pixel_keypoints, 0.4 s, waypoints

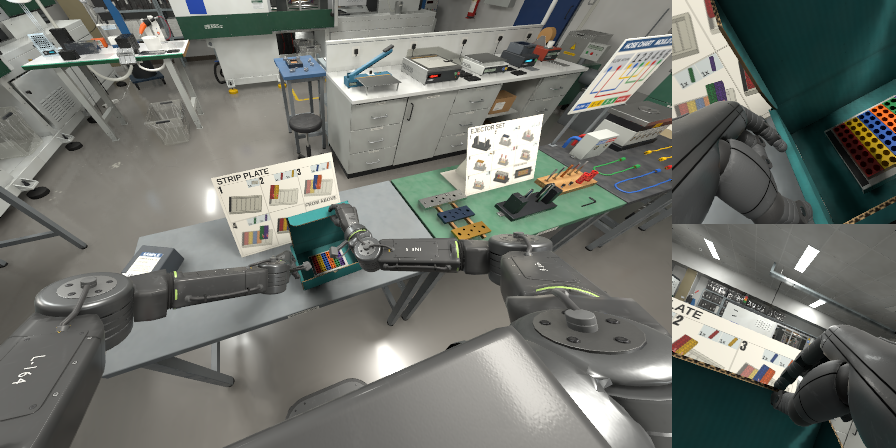R -16 -30 694, -48 -6 87, -3 -100 -8, 0, tips 11 38 102, 13 52 105, 5 37 53, -8 35 48, -18 35 43. L -130 144 732, 27 53 80, 39 70 -59, 32, tips 9 -8 104, 13 -70 105, 5 -36 62, -8 -33 56, -18 -33 50. Base. Head -19 50. Camera 729, 0 -64 -77

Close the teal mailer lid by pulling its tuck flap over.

R515488515494491513494482514t501504498i501495499m500500500r500501499l500500500 L444543516464578507458555516t519505499i496500500r500500500l500500500 B500500500 E500500
